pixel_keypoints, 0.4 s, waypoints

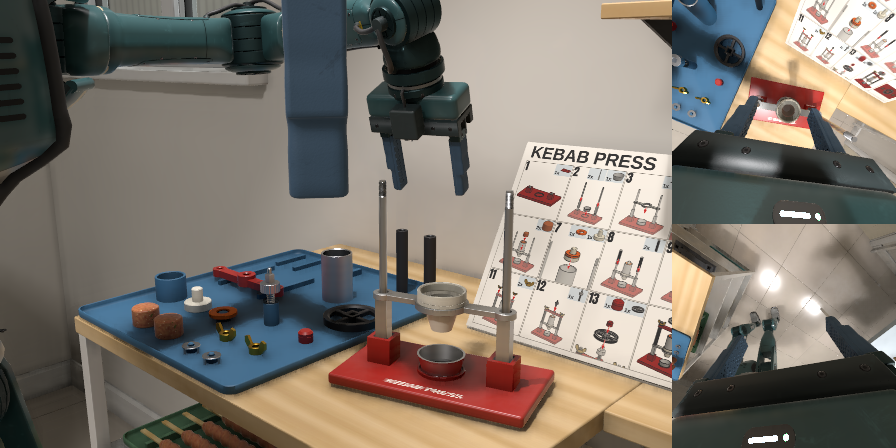R -8 -36 327, 2 97 24, 3 24 -97, 110. L 114 -53 916, 19 84 51, 86 11 -50, 70. Base. Camera 425, -2 -97 -24

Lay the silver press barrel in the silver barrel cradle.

R472068501480349500483407501 L545285595589416586530409586 B500500500
